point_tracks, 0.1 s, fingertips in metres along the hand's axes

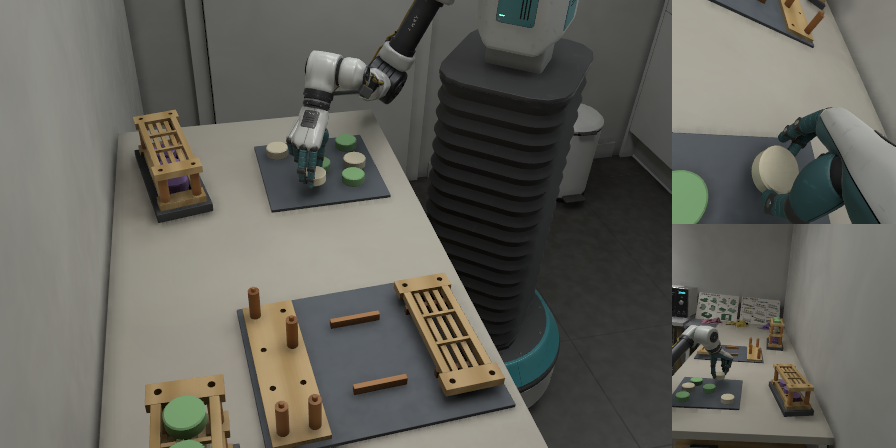R -48 -117 1550, -1 79 61, -33 58 -75, 52, tips 16 19 124, 23 92 128, 6 79 125, -10 43 56, -22 41 51. Base. Camera 912, 1 -79 -61
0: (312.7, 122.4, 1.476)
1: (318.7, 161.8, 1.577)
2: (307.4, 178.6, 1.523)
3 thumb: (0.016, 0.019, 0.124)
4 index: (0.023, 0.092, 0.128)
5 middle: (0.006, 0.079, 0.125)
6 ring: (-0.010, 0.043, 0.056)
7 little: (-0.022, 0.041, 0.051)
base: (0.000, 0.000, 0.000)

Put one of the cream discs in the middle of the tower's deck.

0: (287.6, 112.2, 1.467)
1: (295.7, 154.5, 1.561)
2: (282.9, 166.9, 1.520)
3 thumb: (0.016, 0.031, 0.122)
4 index: (0.024, 0.092, 0.128)
5 middle: (0.006, 0.067, 0.122)
7 little: (-0.021, 0.041, 0.051)
